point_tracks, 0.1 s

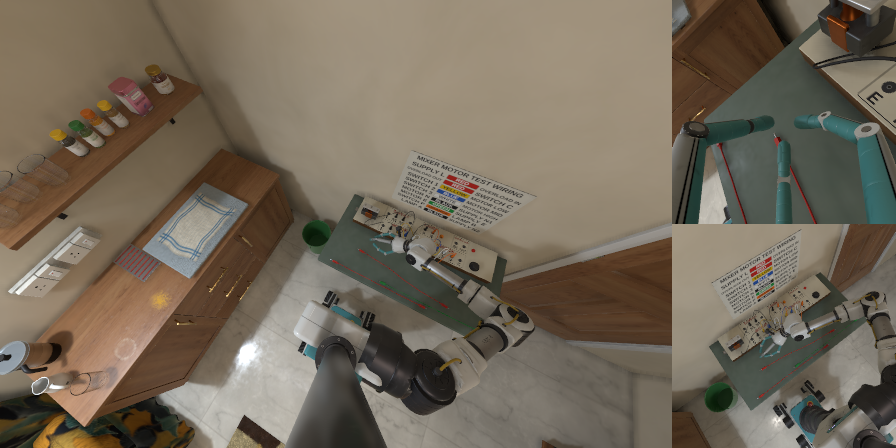R 202 88 1187, -60 -6 80, 76 28 59, 26, tips 0 -19 200, 17 10 199, -17 10 200. Base. Camera 1991, 0 -42 -91
0: (391.3, 242.5, 1.091)
1: (370.2, 238.5, 1.173)
2: (375.9, 240.6, 1.201)
3: (0.000, -0.019, 0.200)
4: (0.017, 0.010, 0.199)
5: (-0.017, 0.010, 0.200)
base: (0.000, 0.000, 0.000)

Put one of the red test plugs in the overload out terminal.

0: (386.5, 249.8, 1.120)
1: (365.7, 243.1, 1.193)
2: (369.9, 247.0, 1.222)
3: (0.000, -0.020, 0.200)
4: (0.017, 0.010, 0.200)
